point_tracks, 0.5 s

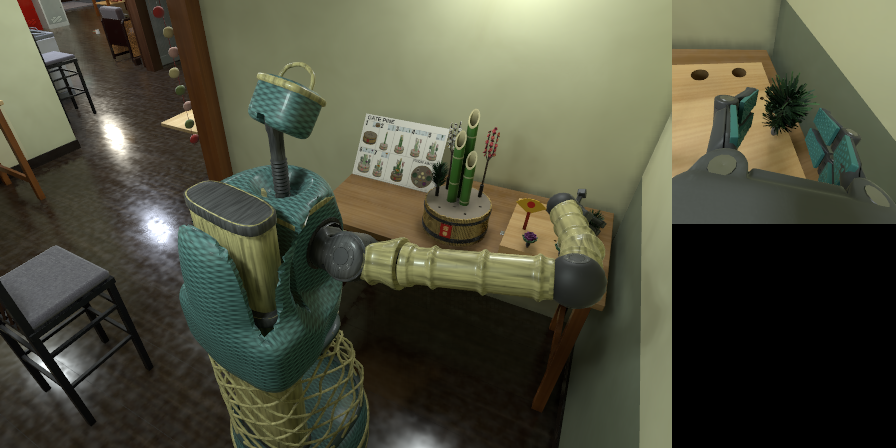R 863 -7 1463, 73 20 66, 50 51 -70, 74. Base. Camera 1020, -3 -80 -59
0: (574.1, 213.4, 1.384)
1: (574.5, 214.1, 1.496)
2: (599.5, 227.9, 1.430)
base: (0.000, 0.000, 0.000)

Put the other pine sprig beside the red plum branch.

0: (577.1, 215.4, 1.403)
1: (577.2, 215.9, 1.514)
2: (602.0, 229.6, 1.449)
